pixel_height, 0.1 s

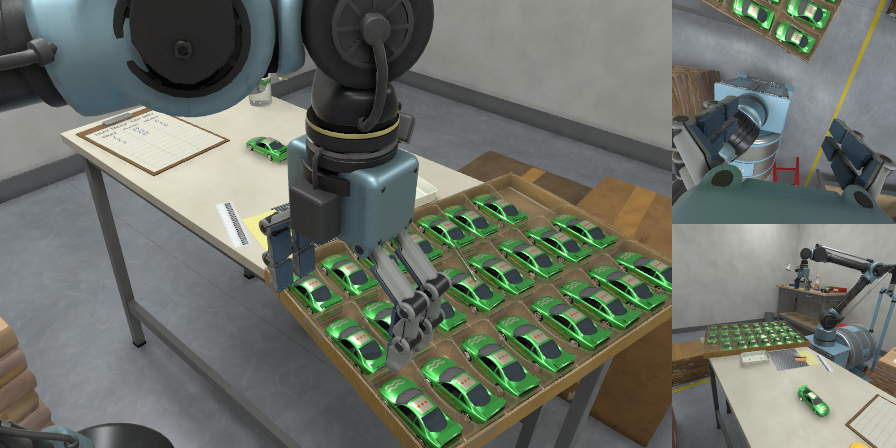R 13 341 352, 0 100 0, 73 0 -68, 120. Camera 643, 1 58 82, 100 -1 0

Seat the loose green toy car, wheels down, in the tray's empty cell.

R346311302500500500494
